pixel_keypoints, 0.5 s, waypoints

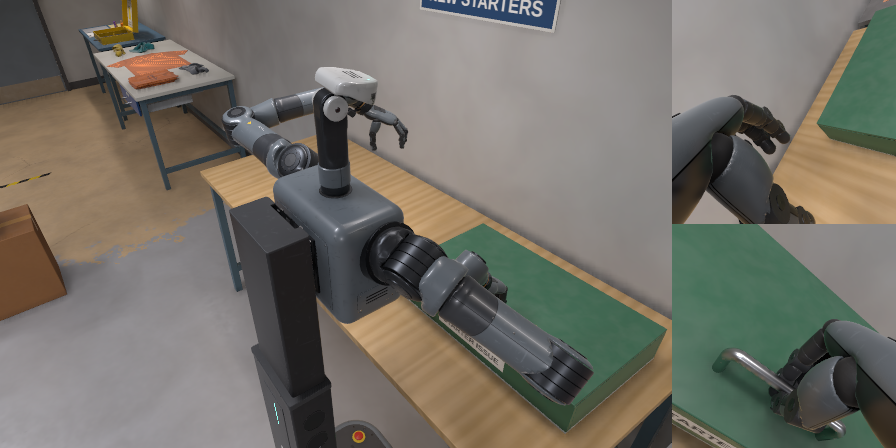R 400 227 1278, 3 84 54, 84 -31 44, 0, tips 17 42 122, 24 52 124, 6 49 123, -13 54 120. L 169 -257 1525, 15 82 55, -99 11 11, 72, tips 16 -3 124, 28 -91 124, 6 -91 124, -17 -91 121. Base. Camera 1076, -6 -83 -56

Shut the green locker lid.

R651573501642627501647622501t503521490i499485493m500496498r500499500 L547328498538383498563378499t500500500i500500500m500500500r500500500 B500500500
